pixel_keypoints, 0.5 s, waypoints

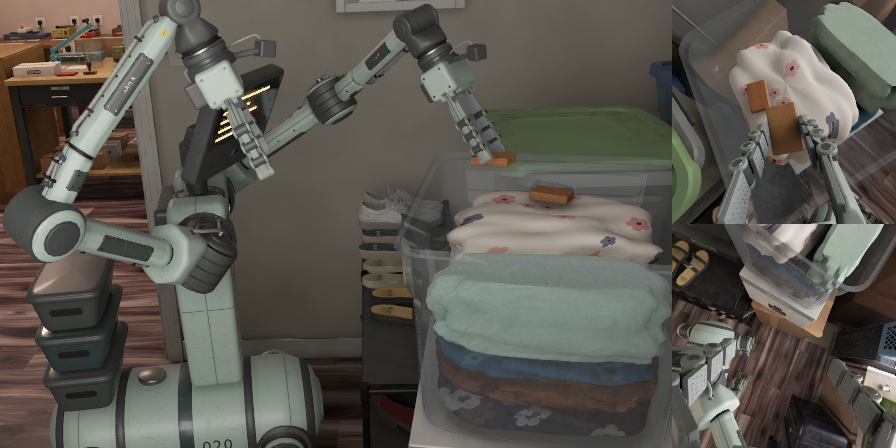R -101 -87 1134, 44 82 36, 13 34 -93, 116. L 258 -128 1325, 50 86 -1, -56 32 -76, 40. Camera 898, -4 -93 -35

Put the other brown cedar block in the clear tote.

R389300500427391500432429500 L627348493657446496669434488
